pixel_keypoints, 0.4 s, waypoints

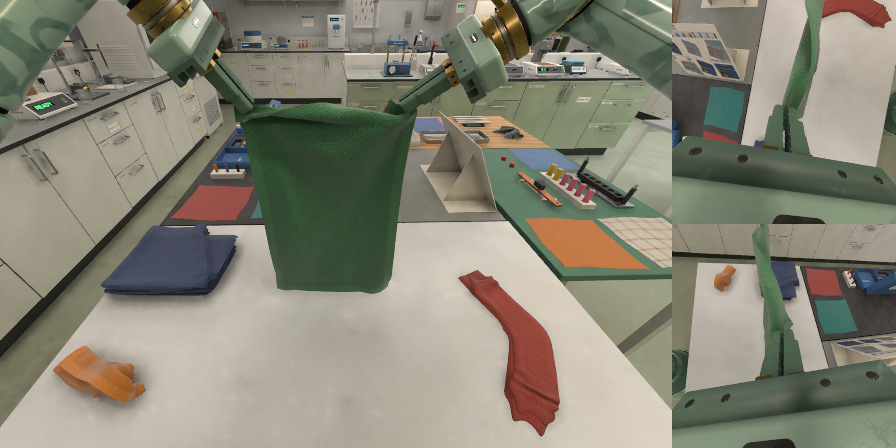R 114 -192 425, -75 36 56, -1 -85 53, 3. L -144 -190 421, 46 48 75, 0 84 -54, 5. Base. Head 0 38. Camera 1438, 0 -79 -62

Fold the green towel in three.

R650295584571355535569344529 L345248550410360538412348532 B500500500 E500501
